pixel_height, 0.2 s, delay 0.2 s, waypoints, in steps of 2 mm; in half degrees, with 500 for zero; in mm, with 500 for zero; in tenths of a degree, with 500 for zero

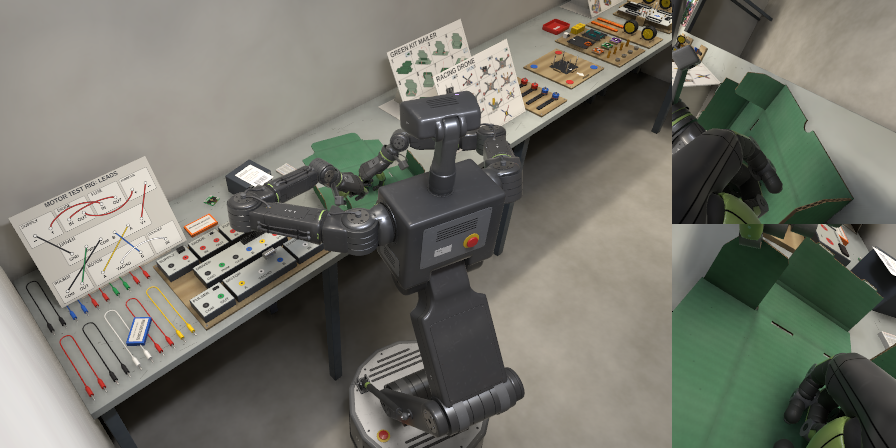R 78 1367 1575, -1 100 0, -98 -1 -21, 5, tips 17 33 103, 18 62 104, 7 43 73, -10 40 65, -21 39 59. L 5 1294 1443, -9 97 24, -93 1 -38, 16, tips 17 -25 107, 17 -69 108, 6 -43 74, -10 -40 66, -21 -39 60. Base. Camera 2212, -2 69 72, 100 3 0

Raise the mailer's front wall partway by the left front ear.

R370195415499499499505t500497503i499503504m500500500r500500500l500500500 L348206448500500500495t500496499i501504499m500500500l500500500 B500500500
